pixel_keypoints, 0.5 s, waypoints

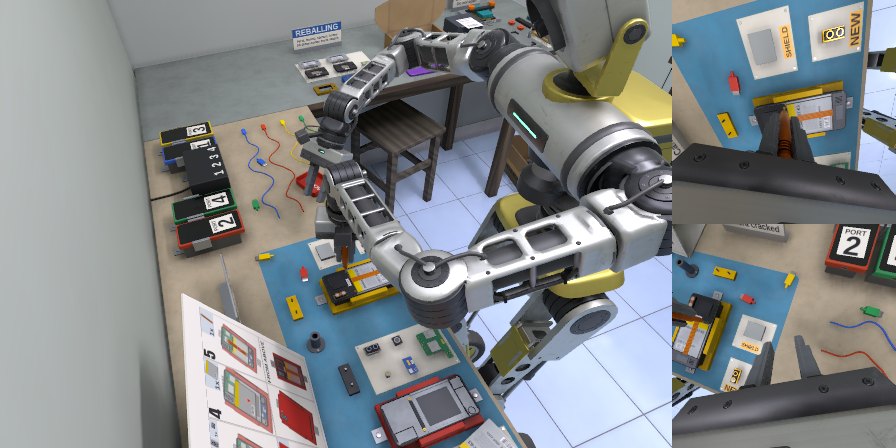R -50 -71 1061, -29 89 35, -77 -43 47, 30. L 19 67 953, 3 70 71, 100 3 -7, 14. Base. Camera 1615, -3 -70 -71

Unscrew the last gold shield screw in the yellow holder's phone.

R492382500 L506486502510551496506541507
